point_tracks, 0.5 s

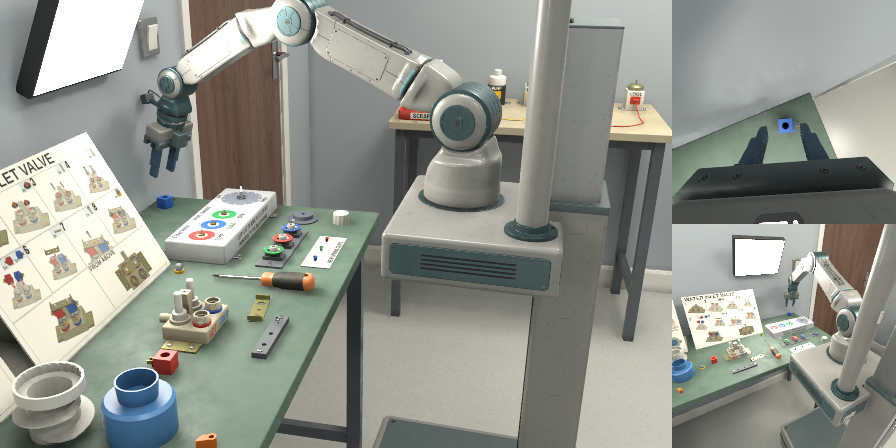R -413 -132 1732, -27 83 48, 51 -30 80, 46. Base. Camera 603, 0 -93 -36
0: (169.6, 122.4, 1.674)
1: (151.8, 171.1, 1.705)
2: (171.3, 164.4, 1.758)
base: (0.000, 0.000, 0.000)

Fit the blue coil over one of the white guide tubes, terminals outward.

0: (171.2, 139.9, 1.690)
1: (153.7, 187.9, 1.722)
2: (173.0, 180.8, 1.774)
